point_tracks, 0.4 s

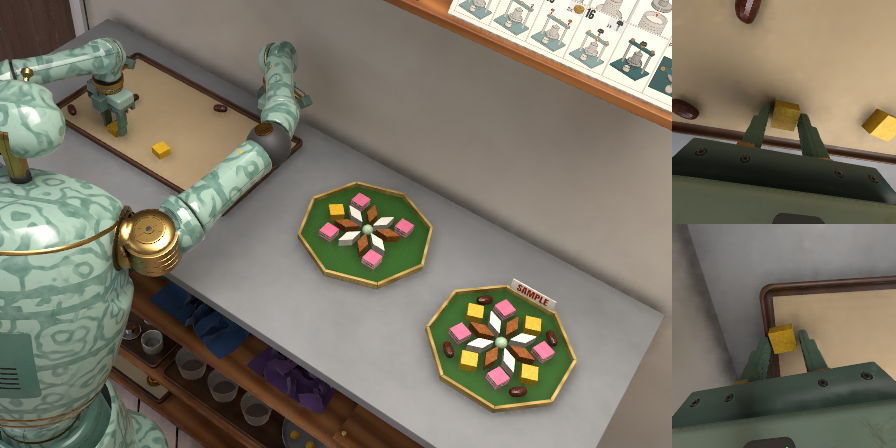R -147 -234 2005, -8 67 74, -42 65 -63, 40. L -535 -238 1975, -9 66 75, 79 50 -35, 40. Base. Camera 1377, 8 -66 -74
0: (276.5, 89.4, 1.917)
1: (281.0, 121.0, 2.025)
2: (269.6, 135.1, 1.986)
10: (108.4, 86.0, 1.886)
11: (123.0, 130.6, 1.965)
12: (105.7, 119.2, 1.986)
base: (0.000, 0.000, 0.000)

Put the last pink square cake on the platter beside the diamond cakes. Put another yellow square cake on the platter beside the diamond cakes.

0: (276.5, 89.4, 1.917)
1: (280.9, 121.1, 2.025)
2: (269.7, 134.9, 1.987)
10: (108.4, 86.3, 1.886)
11: (122.8, 130.8, 1.966)
12: (105.8, 119.7, 1.986)
